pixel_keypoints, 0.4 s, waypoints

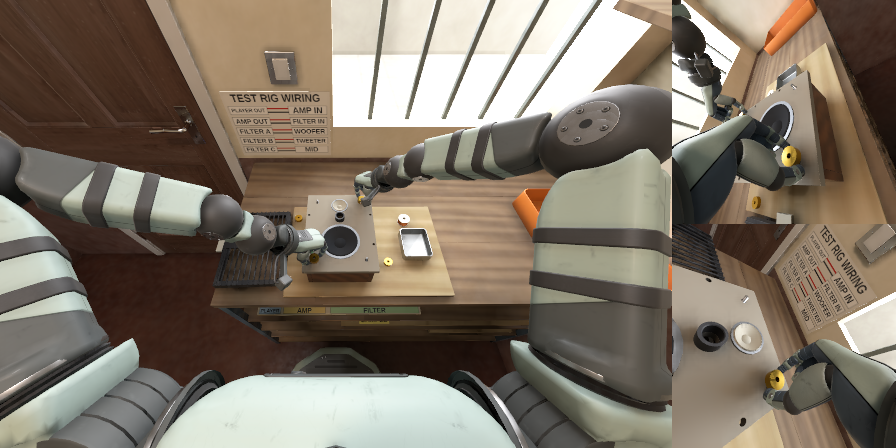R 79 -76 675, 0 57 82, -51 -71 49, 15, tips 12 21 104, 13 60 106, 6 37 58, -8 35 51. L -56 86 564, -1 58 81, -82 46 -34, 15, tips 12 -20 104, 12 -59 105, 6 -36 56, -8 -35 50. Base. Head 0 55. Camera 637, 0 -57 -82

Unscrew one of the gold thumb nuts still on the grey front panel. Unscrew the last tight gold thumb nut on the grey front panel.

R530415501523469495526453506t500500500i500499500m499499504r500499505 L473510499469546515485552485t500500500i500501499m500500504r500501505 B500500500
